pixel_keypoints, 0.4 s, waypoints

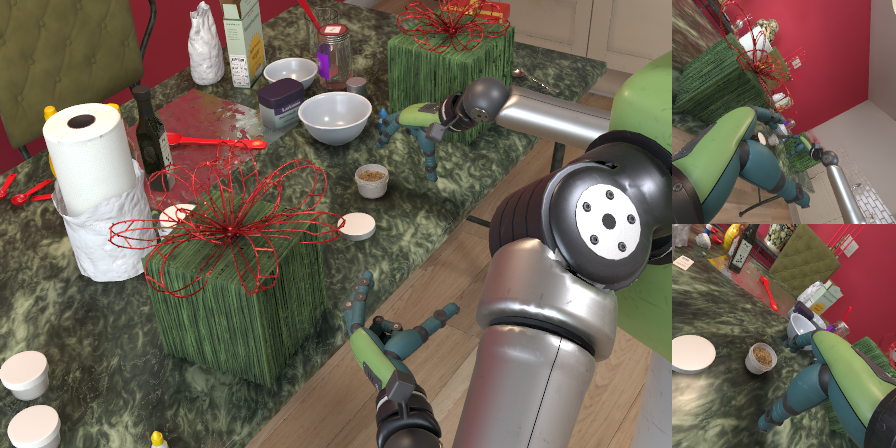R 129 -119 1543, -13 67 73, -73 -57 39, 96, tips 15 -12 123, 24 106 124, 7 106 125, -10 40 66, -22 39 60. L 89 91 1078, 49 -67 55, 86 26 -45, 96, tips 15 13 123, 24 -105 124, 6 -106 125, -10 -40 68, -21 -39 63. Camera 932, -6 -80 -60

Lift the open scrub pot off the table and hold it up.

R583321502589428498548370504t500502500i500497501m500498501r500500500l501500499 L527719534607631534532594529t500493502i500508501m500508500r500500498l500500497
